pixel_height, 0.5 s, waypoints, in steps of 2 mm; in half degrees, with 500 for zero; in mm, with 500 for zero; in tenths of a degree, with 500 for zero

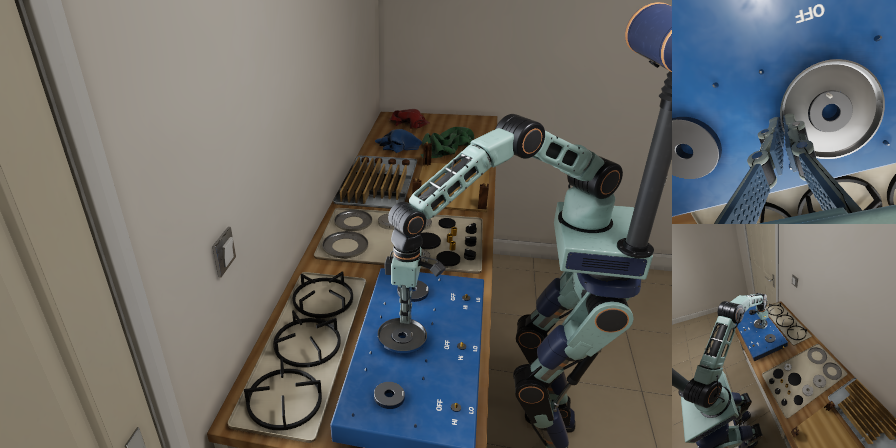R 132 938 1095, 0 100 -3, -26 -3 -97, 4. Base. Camera 1886, -3 51 86, 100 5 0

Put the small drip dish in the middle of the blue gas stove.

R405316471500500500511 B500500500
